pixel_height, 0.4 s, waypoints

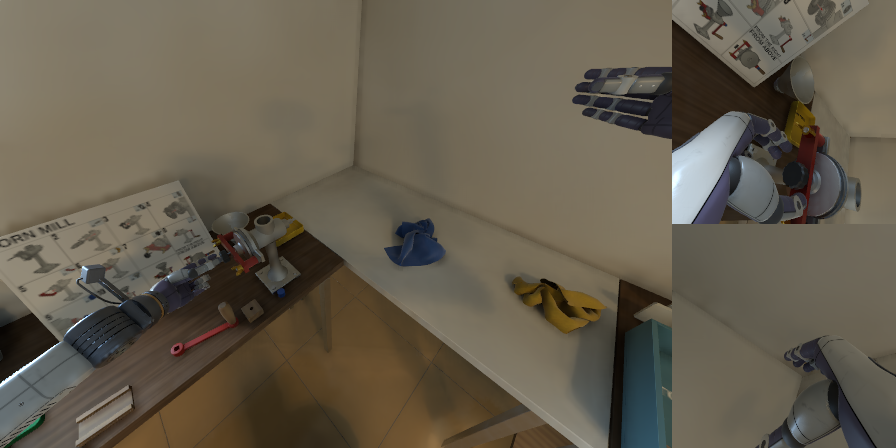R 356 48 358, -79 2 62, 62 4 79, 96, tips 15 -12 123, 21 106 124, 4 106 125, -13 107 122, -28 104 102. L -302 428 365, 71 0 70, 56 -61 -57, 48, tips 15 -15 124, 24 -78 125, 6 -79 126, -10 -40 65, -21 -39 59. Head -2 40. Camera 620, 0 64 76, 100 0 0

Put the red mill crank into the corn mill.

R597081572 L198247260517510526499t501500500i500500500m500500500r500500501l500500500
